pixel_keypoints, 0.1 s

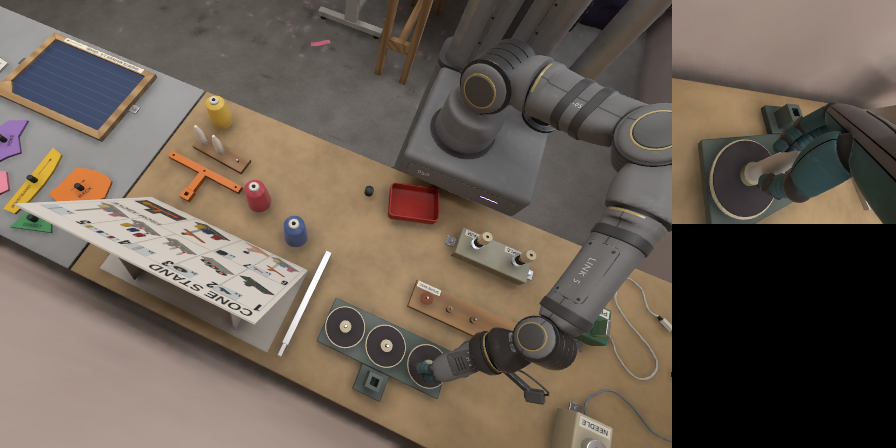R 190 272 637, -4 35 93, -96 23 -13, 25, tips 13 20 105, 18 59 105, 3 58 105. Base. Camera 761, 5 -36 -93

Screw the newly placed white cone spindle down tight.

R623714506603697510592723500t499500500i500499500m500500500 B500500500
